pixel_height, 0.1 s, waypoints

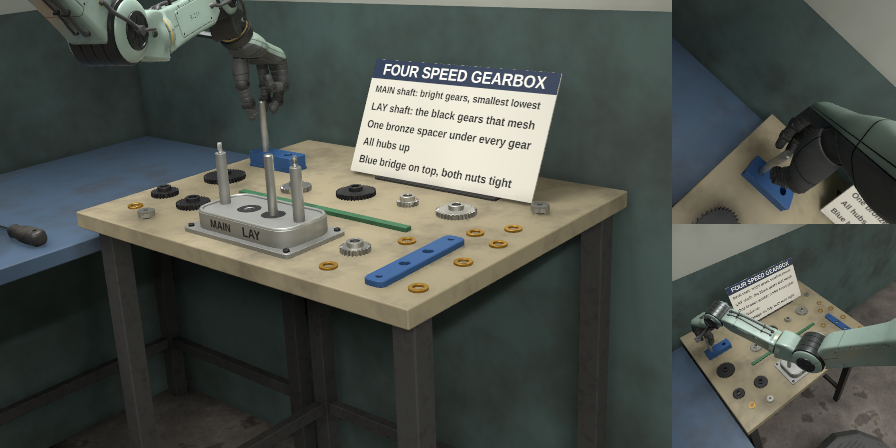R -173 375 1862, 3 100 4, 54 -5 84, 31, tips 20 31 148, 31 80 150, 8 82 149, -13 48 80. Base. Camera 494, -2 32 95, 100 6 0

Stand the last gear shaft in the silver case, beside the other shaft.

R260106120500500498490t500505500i500493500m500496500r500500500 B500500500
